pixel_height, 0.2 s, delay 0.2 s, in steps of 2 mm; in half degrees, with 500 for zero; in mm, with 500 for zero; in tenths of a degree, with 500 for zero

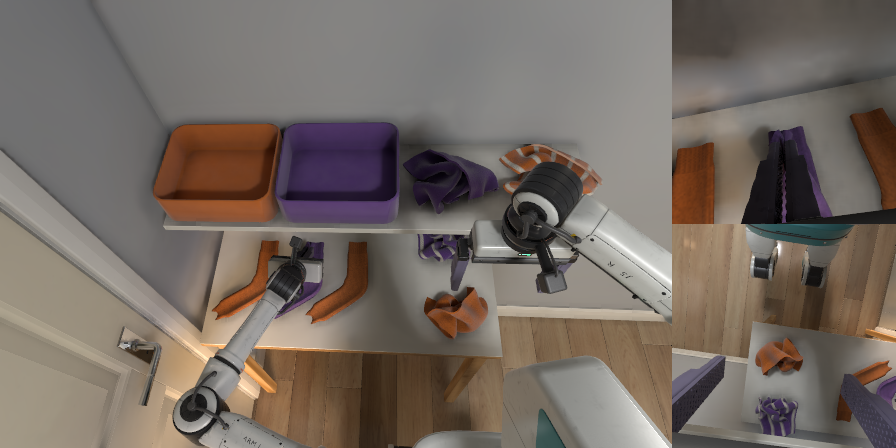R 209 718 303, 0 100 0, -100 0 6, 128. L -170 1098 572, 9 72 69, 99 0 -13, 5. Base. Camera 1923, -7 86 51, 100 8 0

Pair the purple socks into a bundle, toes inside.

R497282602500500500500 L311248398490499502500 B500500500
